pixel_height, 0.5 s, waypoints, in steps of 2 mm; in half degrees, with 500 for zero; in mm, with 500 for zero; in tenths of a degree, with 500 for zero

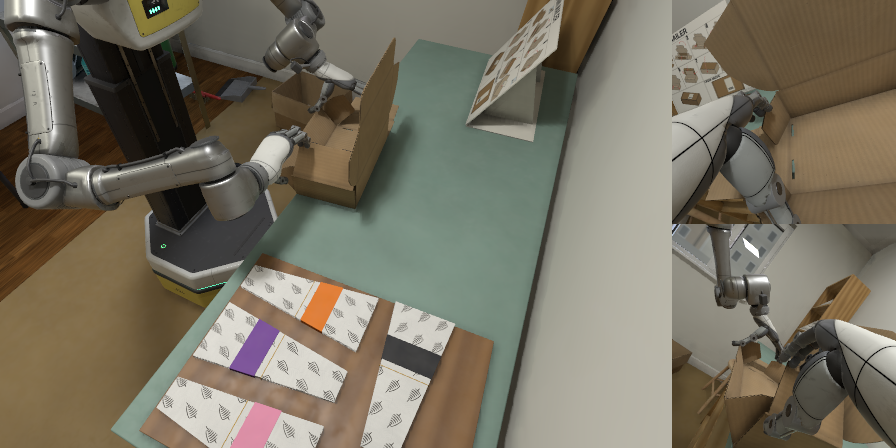R -105 605 700, 30 77 57, 36 -64 68, 74, tips 11 6 134, 25 96 136, 7 96 135, -11 97 131. L 22 672 969, 8 98 -19, -100 9 4, 104, tips 6 39 115, 24 -142 112, 8 -144 112, -11 -143 108. Base. Camera 1525, 0 76 65, 100 0 0

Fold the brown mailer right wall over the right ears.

R288160460500500500501t500500500i500501500m499501501r500500500 L343120424500472509500t500499501i498509506m500501500r500500500
